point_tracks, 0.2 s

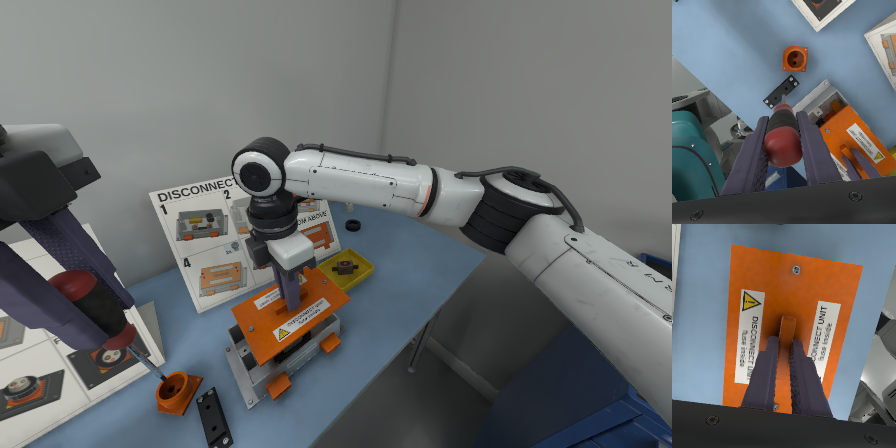R -87 142 425, 1 83 56, 64 43 -64, 13. L -232 92 222, 1 82 57, -10 -57 82, 29. Base. Camera 1340, 0 -82 -57
0: (280.0, 250.1, 0.357)
1: (285.0, 292.6, 0.435)
2: (294.0, 303.8, 0.414)
10: (-7.2, 213.6, 0.153)
11: (117.4, 295.3, 0.242)
12: (79.7, 340.4, 0.202)
base: (0.000, 0.000, 0.000)

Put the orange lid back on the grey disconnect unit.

0: (268.4, 263.4, 0.362)
1: (276.5, 305.0, 0.437)
2: (281.6, 312.1, 0.424)
10: (-7.8, 213.4, 0.153)
11: (107.5, 306.9, 0.230)
12: (92.2, 325.3, 0.213)
